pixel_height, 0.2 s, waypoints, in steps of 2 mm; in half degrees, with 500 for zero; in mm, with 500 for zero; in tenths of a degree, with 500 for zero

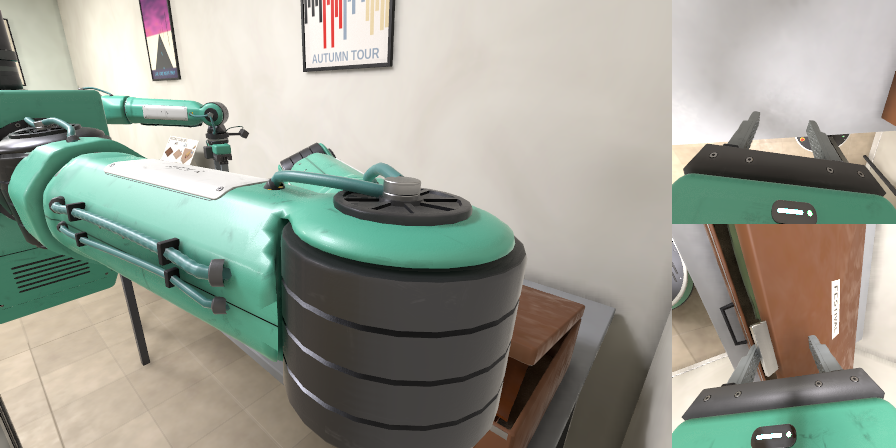R 31 296 580, 33 88 34, 62 -47 63, 71. L -371 273 1156, 0 100 0, 51 0 -86, 70. Base. Camera 1345, 0 35 94, 100 1 0

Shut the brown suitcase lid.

R354270520500500499502 L222180536 B500500500
